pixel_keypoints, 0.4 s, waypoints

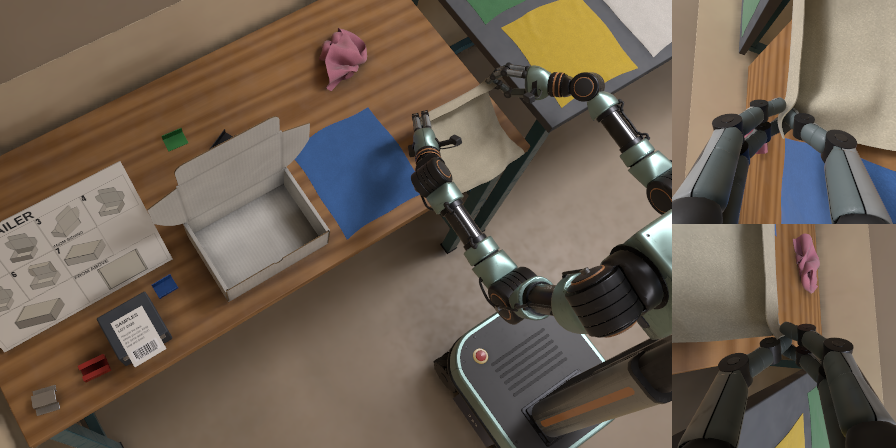R 401 -366 1868, -85 -16 51, -24 -74 -63, 0, tips 0 0 145, 12 4 147, -12 2 147. L 211 -255 1812, -1 -65 76, 24 74 63, 0, tips 0 7 146, 12 -6 147, -12 -4 147. Base. Camera 2476, 6 -37 -93

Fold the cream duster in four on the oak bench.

R696280504651281505650271505t500520487i500483491m500483491 L583376505580341505577331505t500477486i500517492m500519490 B500500500
